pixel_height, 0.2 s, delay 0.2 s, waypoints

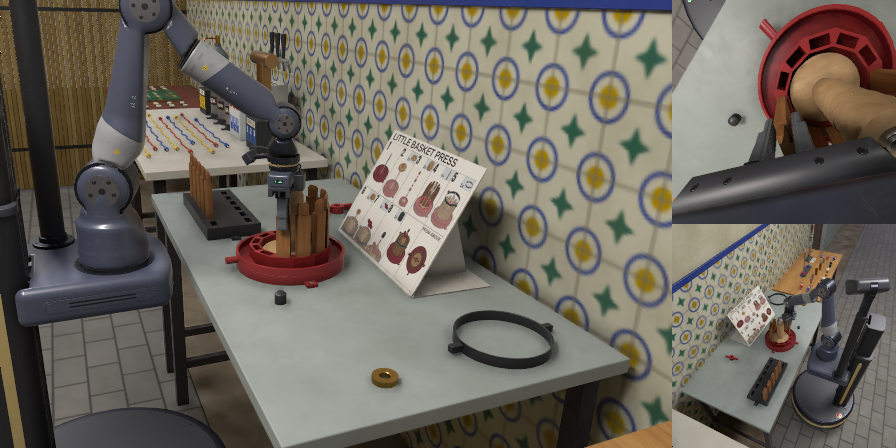R -102 455 1305, 0 100 0, 11 0 99, 23. Base. Camera 587, 1 33 94, 100 -3 0

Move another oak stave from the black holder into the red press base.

R272220133500501500509 B500500500
